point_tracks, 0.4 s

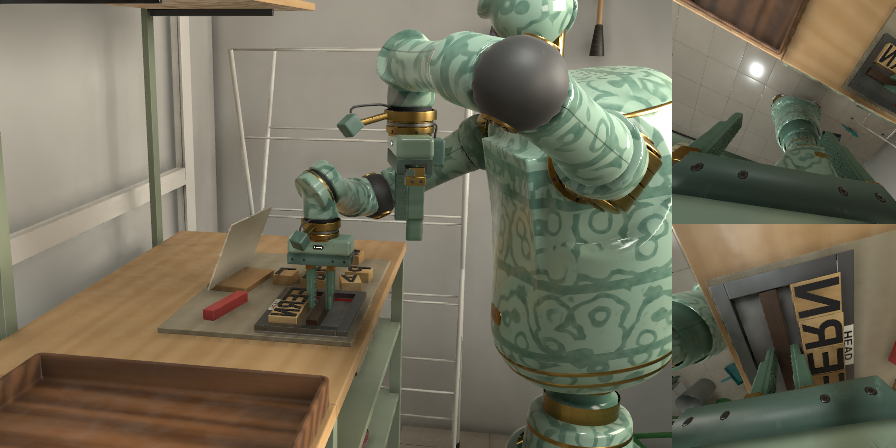R -27 138 1429, -1 97 23, -98 -5 18, 19. L 98 -4 1094, 0 97 22, -5 -22 97, 110. Camera 494, 0 -97 -22
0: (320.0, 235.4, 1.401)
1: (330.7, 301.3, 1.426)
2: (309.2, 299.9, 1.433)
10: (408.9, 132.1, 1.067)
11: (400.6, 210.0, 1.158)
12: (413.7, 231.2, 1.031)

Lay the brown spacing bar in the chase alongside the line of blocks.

0: (320.3, 235.9, 1.400)
1: (335.1, 301.9, 1.425)
2: (305.4, 299.9, 1.434)
10: (409.0, 132.1, 1.067)
11: (400.6, 210.0, 1.158)
12: (413.8, 231.1, 1.031)
